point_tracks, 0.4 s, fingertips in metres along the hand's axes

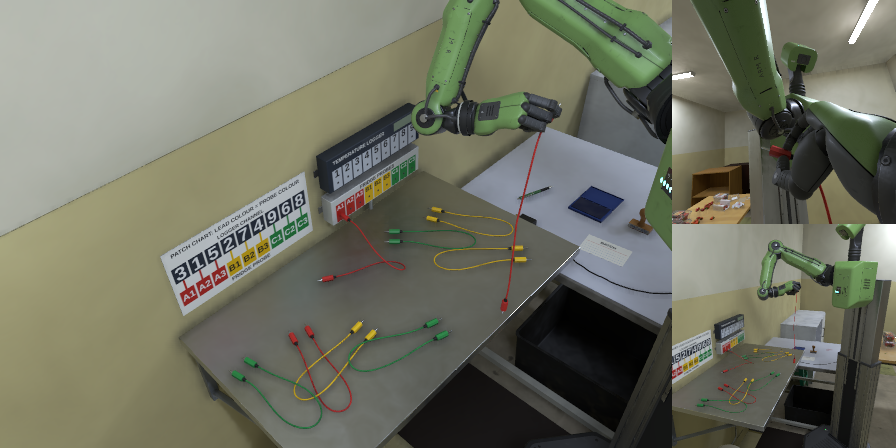R 394 -187 1019, 96 24 15, 19 -14 -97, 2, tips 18 34 106, 18 57 108, 7 45 62, -11 43 56. Base. Camera 1030, -8 -76 -65
0: (493.2, 100.8, 1.001)
1: (551.2, 120.8, 1.030)
2: (558.0, 117.0, 1.009)
3 thumb: (0.018, 0.034, 0.106)
4 index: (0.018, 0.057, 0.108)
5 middle: (0.007, 0.045, 0.062)
6 ring: (-0.011, 0.043, 0.056)
base: (0.000, 0.000, 0.000)

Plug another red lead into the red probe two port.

0: (493.3, 100.6, 1.001)
1: (551.7, 120.5, 1.029)
2: (558.0, 117.0, 1.009)
3 thumb: (0.019, 0.045, 0.102)
4 index: (0.020, 0.046, 0.101)
5 middle: (0.006, 0.045, 0.062)
base: (0.000, 0.000, -0.017)
